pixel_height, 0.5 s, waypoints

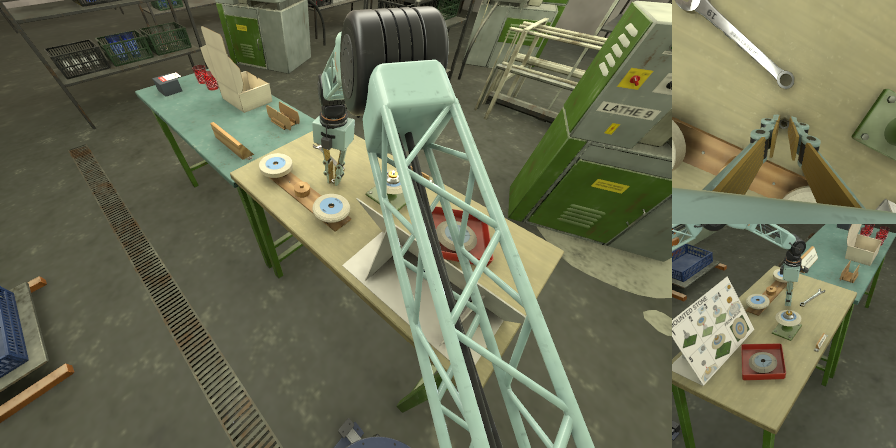R -8 699 811, 0 100 0, 89 0 -45, 18. Camera 725, 0 77 64, 100 0 0

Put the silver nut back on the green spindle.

R336150151500490500493
